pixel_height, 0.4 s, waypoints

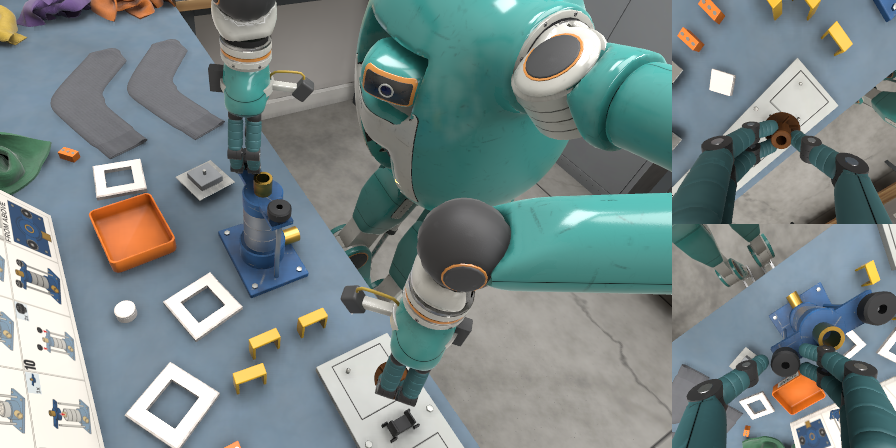R -70 452 521, 0 100 0, 1 0 -100, 33, tips 0 -26 146, 12 24 147, -12 25 147. L 135 507 230, 0 100 0, 30 0 95, 11, tips 0 14 145, 12 -15 146, -12 -14 146. Base. Camera 629, 9 75 66, 99 -12 0

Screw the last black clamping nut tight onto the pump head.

R247152176500396500502t500500500i500501500m500501500 L398369122500500500489t500484493i500511496m500511496 B500500500
